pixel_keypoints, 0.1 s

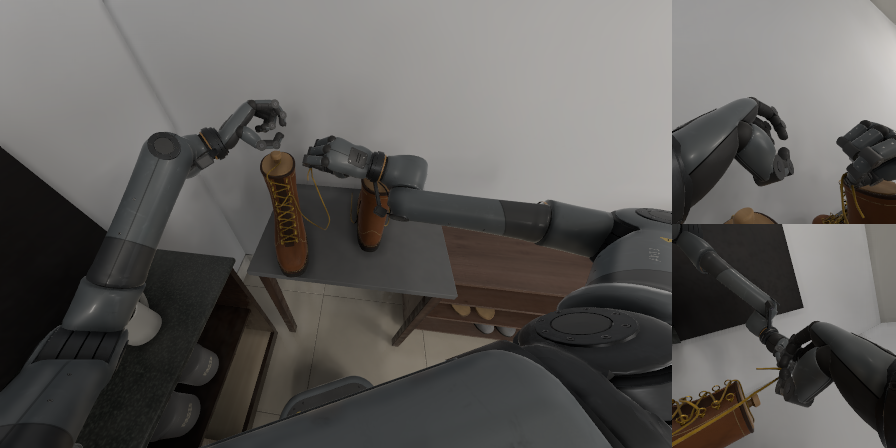R -60 -140 513, -78 -15 61, -57 -22 -79, 0, tips 17 38 108, 24 51 109, 6 45 65, -13 42 58. L -117 -213 510, 85 6 52, -18 97 18, 3, tips 17 -32 108, 25 -60 108, 6 -44 75, -13 -40 66. Base. Camera 630, 0 -65 -76

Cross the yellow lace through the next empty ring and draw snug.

R524444514481437496476430495t501505497i500495497m500500500r500500500 L386350490442377516443366519t500501500i500500500m500500499r500500500 B500500500
